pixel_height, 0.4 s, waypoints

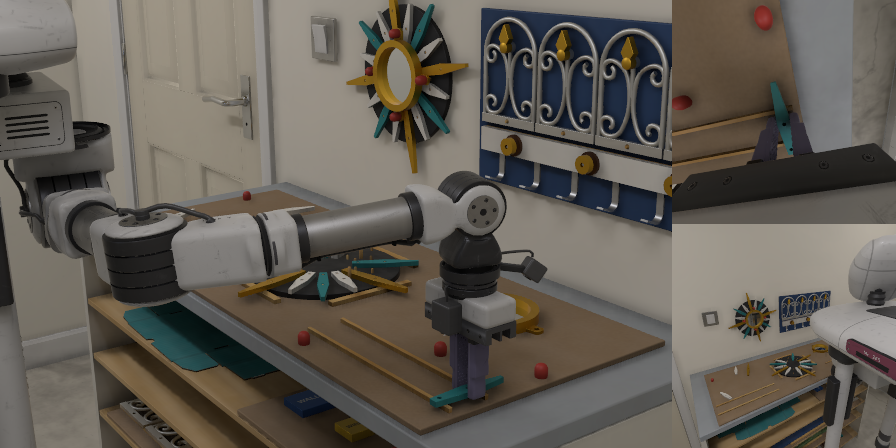R 144 540 1119, 0 100 0, 55 0 -84, 18. Base. Camera 569, -1 29 96, 100 3 0

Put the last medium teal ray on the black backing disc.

R461364049500495500482 B500500500
